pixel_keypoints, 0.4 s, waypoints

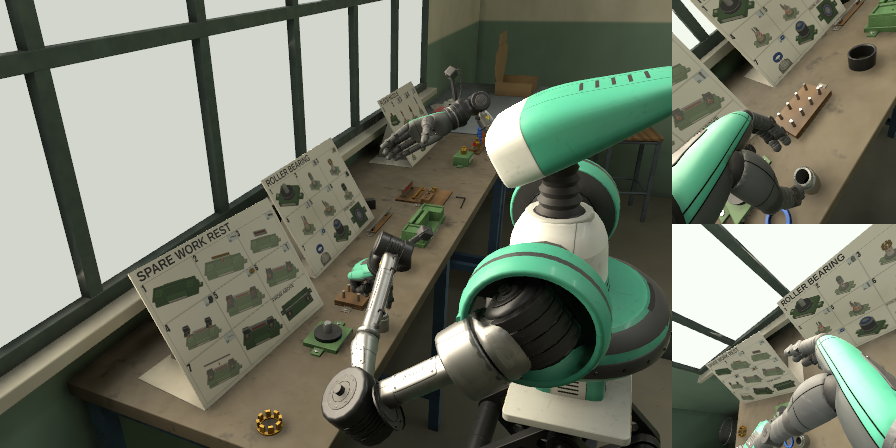R 164 -193 1366, -54 58 -61, -72 6 69, 96, tips 15 -12 123, 21 106 124, 4 106 125, -13 107 122, -28 104 102. L 95 164 1288, 17 82 54, 59 36 -73, 51, tips 15 -14 124, 24 -80 126, 6 -80 125, -10 -40 66, -22 -39 59. Base. Camera 782, -3 -91 -42

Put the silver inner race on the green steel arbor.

R589344500587373500548384500 L535556505552627506534608502t500499500i500501500m500501500r500501500l500500501 B500500500
